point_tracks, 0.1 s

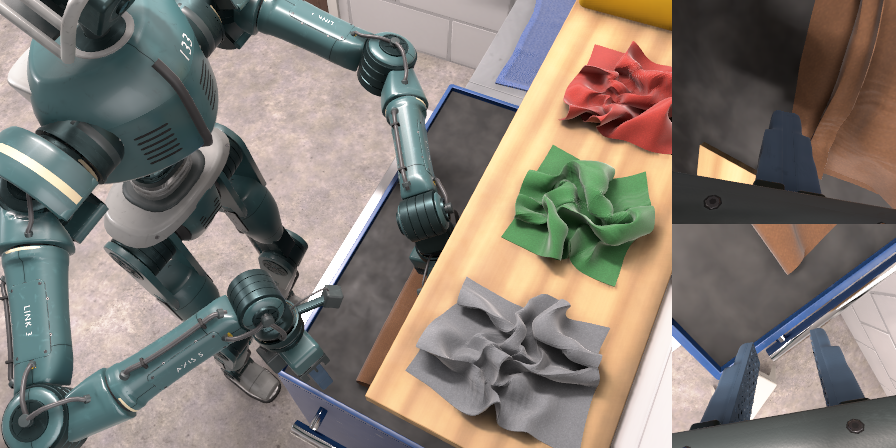R -32 220 974, 33 59 73, 58 48 -65, 41. L 217 115 1053, 45 60 66, -74 -16 65, 0. Base. Camera 1417, -12 -50 -86
0: (282.4, 331.3, 0.886)
1: (302.4, 356.4, 0.993)
2: (325.0, 381.8, 0.954)
10: (443.2, 251.2, 0.973)
11: (462.7, 291.9, 1.059)
12: (473.4, 294.8, 1.046)
base: (0.000, 0.000, 0.000)

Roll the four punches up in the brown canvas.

0: (282.4, 331.3, 0.886)
1: (302.3, 356.4, 0.993)
2: (324.9, 381.8, 0.954)
10: (434.0, 253.1, 0.966)
11: (450.9, 292.8, 1.056)
12: (461.7, 296.0, 1.044)
